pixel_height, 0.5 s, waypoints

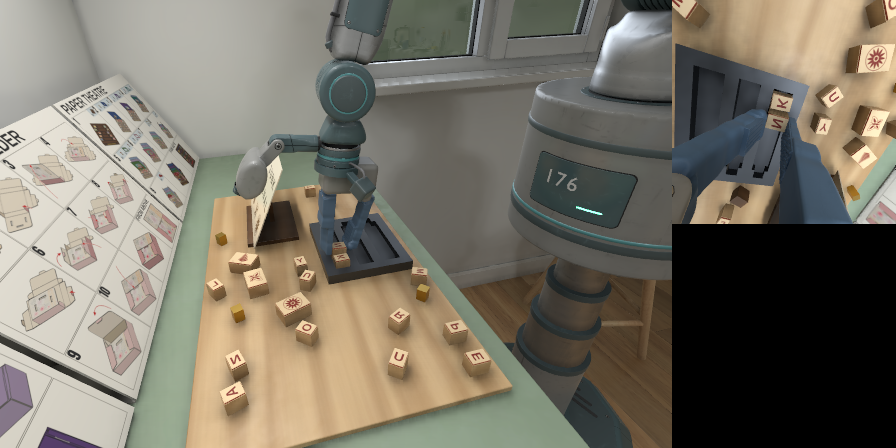R -22 334 500, -12 99 -3, -96 -12 -24, 23. Base. Camera 381, -2 51 86, 100 4 0

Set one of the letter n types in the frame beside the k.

R331248041503500488491 B500500500
